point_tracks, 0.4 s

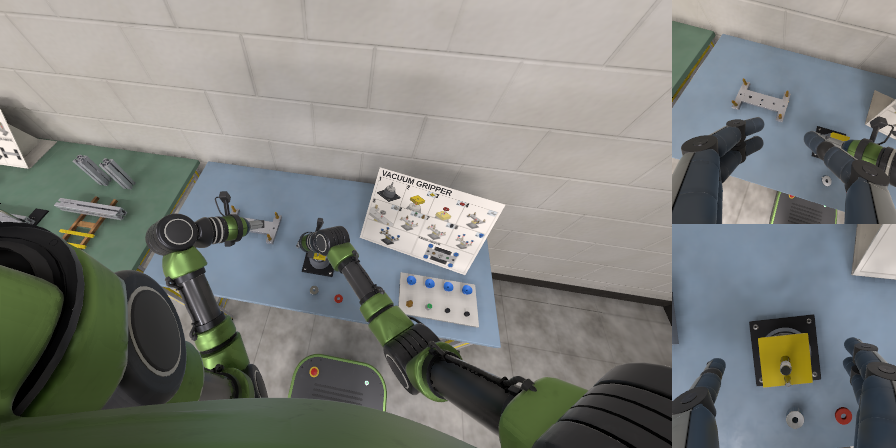R -63 91 965, 8 25 96, 98 16 -12, 126, tips 0 -74 146, 12 73 147, -12 73 147. L -253 -3 748, -2 -11 99, 100 -2 2, 43, tips 0 30 145, 12 -30 147, -12 -30 147. Base. Camera 969, 0 -52 -85
0: (312.2, 242.1, 0.849)
1: (297.8, 244.9, 0.973)
2: (337.5, 251.9, 0.956)
3: (0.000, -0.074, 0.146)
4: (0.012, 0.073, 0.147)
5: (-0.012, 0.073, 0.147)
10: (227.6, 227.1, 0.629)
11: (255.3, 221.6, 0.749)
12: (232.5, 222.0, 0.748)
13: (0.000, 0.030, 0.145)
14: (0.012, -0.030, 0.147)
15: (-0.012, -0.030, 0.147)
base: (0.000, 0.000, 0.000)

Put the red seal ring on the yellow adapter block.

0: (320.0, 258.7, 0.799)
1: (306.4, 263.3, 0.917)
2: (340.0, 267.4, 0.908)
3: (0.000, -0.055, 0.146)
4: (0.012, 0.052, 0.147)
5: (-0.012, 0.054, 0.147)
10: (227.7, 227.1, 0.629)
11: (255.4, 221.6, 0.749)
12: (232.4, 222.0, 0.748)
13: (0.000, 0.031, 0.145)
